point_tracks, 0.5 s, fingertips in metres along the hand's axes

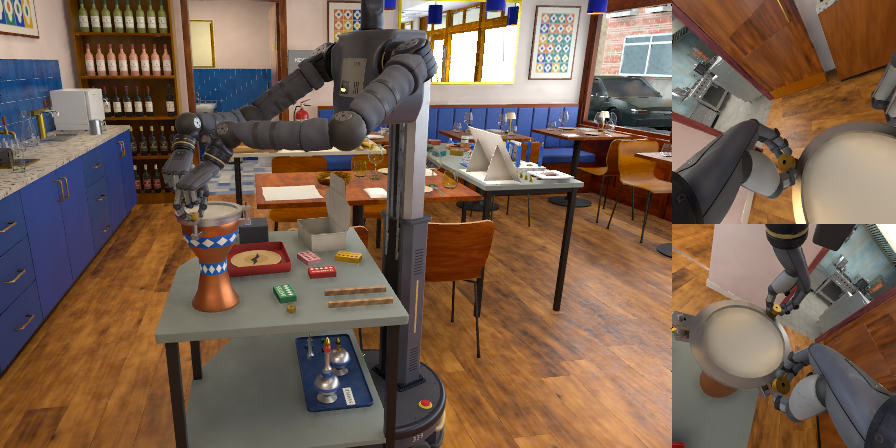R -430 -76 1477, 1 95 30, -10 30 -95, 19, tips 14 31 123, 24 65 125, 7 66 125, -10 40 63, -21 39 57. L -364 -26 1318, 0 96 30, 78 -18 60, 19, tips 17 -30 124, 23 -64 125, 6 -65 125, -10 -40 63, -21 -40 56. Base. Camera 666, 0 -95 -30
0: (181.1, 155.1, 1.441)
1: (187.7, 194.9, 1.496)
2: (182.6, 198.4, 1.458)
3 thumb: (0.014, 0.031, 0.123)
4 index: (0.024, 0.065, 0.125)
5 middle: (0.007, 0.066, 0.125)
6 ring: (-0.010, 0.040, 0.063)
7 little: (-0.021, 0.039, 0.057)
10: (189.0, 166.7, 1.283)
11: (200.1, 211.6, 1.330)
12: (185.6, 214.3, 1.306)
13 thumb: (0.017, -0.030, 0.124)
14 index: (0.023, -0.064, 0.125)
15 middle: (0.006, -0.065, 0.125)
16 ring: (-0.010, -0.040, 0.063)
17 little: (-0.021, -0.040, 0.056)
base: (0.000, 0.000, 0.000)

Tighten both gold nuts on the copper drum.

0: (181.6, 154.8, 1.441)
1: (189.3, 195.7, 1.483)
2: (181.3, 197.0, 1.469)
3 thumb: (0.018, 0.053, 0.116)
4 index: (0.022, 0.051, 0.121)
5 middle: (0.006, 0.052, 0.120)
6 ring: (-0.010, 0.041, 0.058)
7 little: (-0.021, 0.040, 0.053)
10: (189.2, 166.5, 1.281)
11: (197.5, 213.0, 1.315)
12: (188.4, 212.6, 1.318)
13 thumb: (0.016, -0.045, 0.119)
14 index: (0.023, -0.057, 0.123)
15 middle: (0.006, -0.056, 0.122)
16 ring: (-0.010, -0.040, 0.059)
17 little: (-0.021, -0.040, 0.053)
